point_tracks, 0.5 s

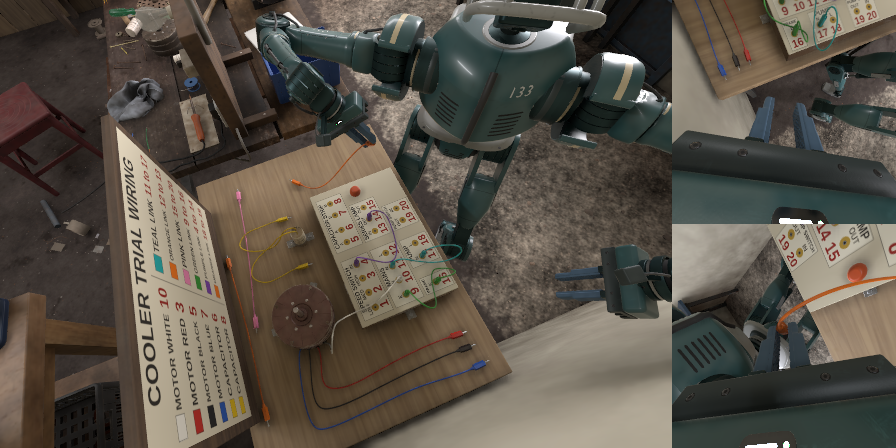R 77 -204 739, 66 35 67, -75 28 60, 12. L 441 120 588, -44 26 86, 22 -90 38, 25. Base. Camera 1598, -8 -41 -91
0: (333.9, 109.5, 0.659)
1: (372.2, 135.9, 0.730)
2: (361.4, 141.9, 0.749)
10: (646.0, 279.2, 0.484)
11: (563.2, 273.9, 0.597)
12: (564.7, 296.9, 0.579)
base: (0.000, 0.000, 0.000)

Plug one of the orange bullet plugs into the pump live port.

0: (377.2, 152.2, 0.638)
1: (404.0, 185.8, 0.712)
2: (397.8, 191.7, 0.712)
10: (646.1, 279.5, 0.484)
11: (563.3, 274.1, 0.597)
12: (564.7, 297.1, 0.579)
